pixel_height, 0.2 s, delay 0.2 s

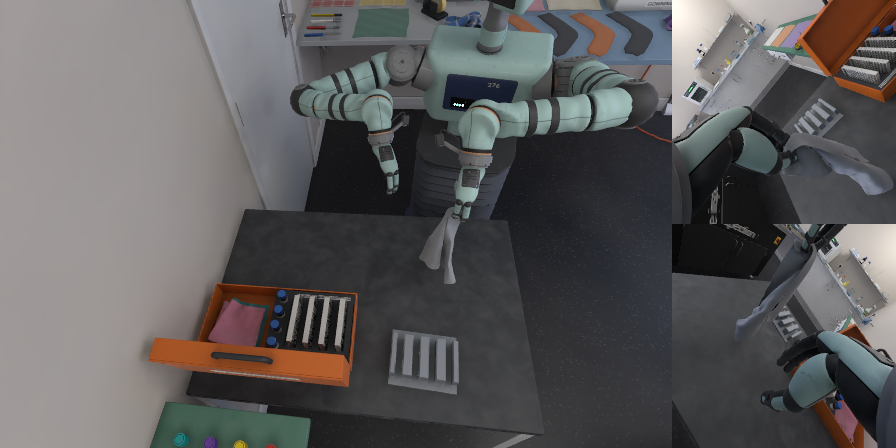R 82 789 707, 0 100 0, 16 0 -99, 36, tips 13 15 104, 18 64 105, 4 64 105. L 220 708 535, -1 100 -1, 20 1 98, 0, tips 13 -36 103, 18 -47 105, 3 -46 105. Base. Camera 1010, -6 80 59, 100 8 0

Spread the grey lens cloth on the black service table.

R388182221500500500499t500500500i500500500m500500500 L473222264501499499500t501485493i498512495m501506497 B500500500
